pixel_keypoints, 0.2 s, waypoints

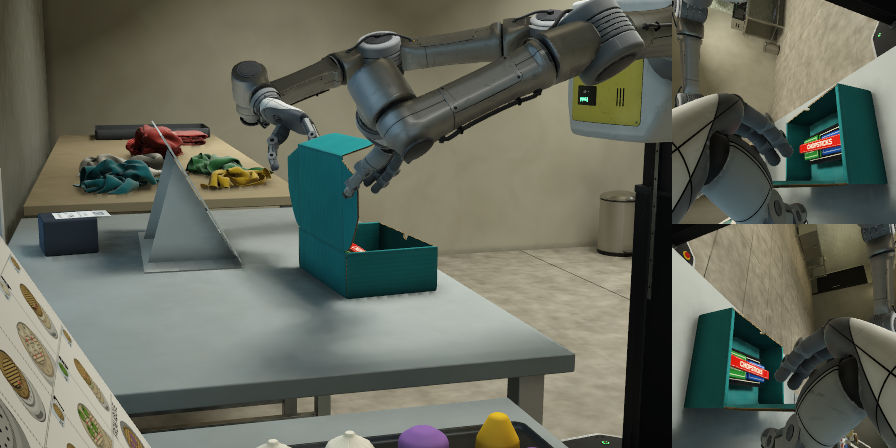R -90 -121 1810, -7 88 -47, 96 -7 -27, 49, tips 13 18 134, 25 83 135, 7 83 135, -11 84 131. L 43 -59 1453, -45 69 56, -58 25 -78, 49, tips 13 -19 134, 25 -83 135, 7 -83 135, -11 -84 131. Base. Camera 1182, 0 -98 -18

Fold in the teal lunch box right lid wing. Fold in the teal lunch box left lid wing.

R459353493439428492468425493t500503500i500498500m500499500r500498500 L553383512506471513528458510t500498500i500501500m500501500r500501500 B500500500
